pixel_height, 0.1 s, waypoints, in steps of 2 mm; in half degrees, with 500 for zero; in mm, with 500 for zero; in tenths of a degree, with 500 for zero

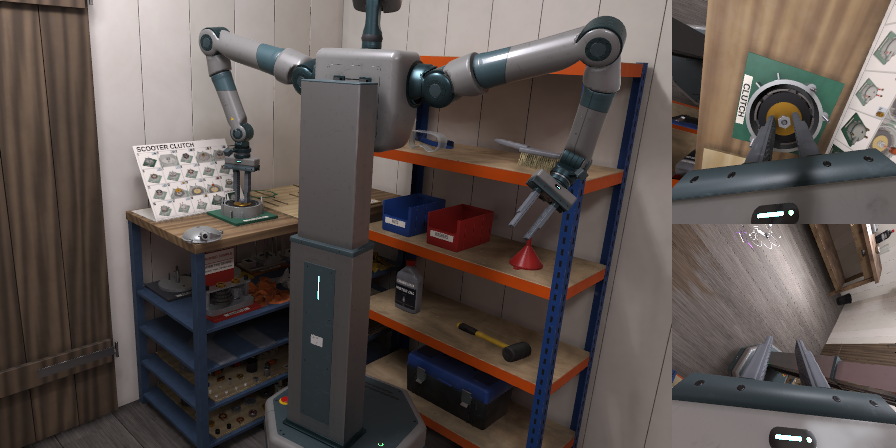R 523 426 1488, -61 71 -35, -78 -60 16, 42. L -344 539 2154, 0 100 0, -93 0 36, 31. Base. Camera 1470, 1 28 96, 100 -4 0

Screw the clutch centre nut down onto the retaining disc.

R520228522500500500501 L241198466500499500500 B500500500
